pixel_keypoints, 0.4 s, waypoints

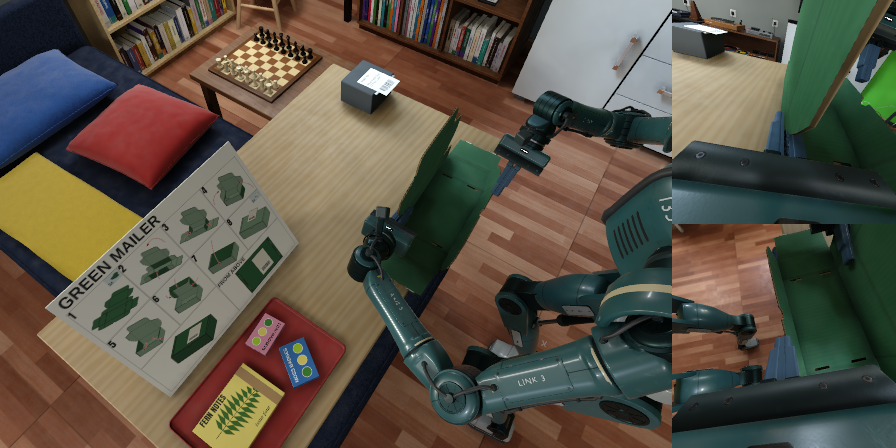R 381 -80 990, -42 81 41, -81 -54 24, 0. L 168 -32 1003, 53 -55 65, 83 49 -26, 3. Base. Camera 1704, 0 -53 -85

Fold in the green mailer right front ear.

R702369544680438550670431553 L546522503572482503567478501 B500500500
